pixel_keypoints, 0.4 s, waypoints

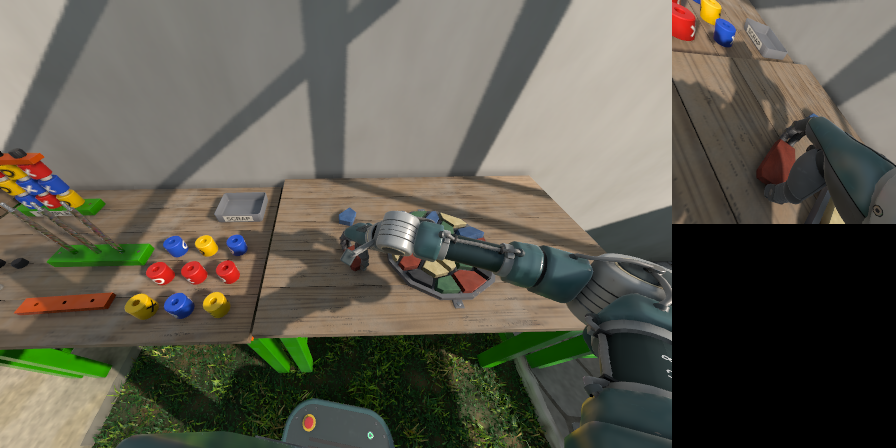R 53 88 630, 0 67 74, -51 -64 57, 67, tips 15 5 125, 24 88 126, 6 87 126, -10 40 66, -21 39 59. Base. Camera 551, 0 -67 -74

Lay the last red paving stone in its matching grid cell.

R520503501525558510511532493t502536494i499483499m500483497r500500495l501502495 B500500500
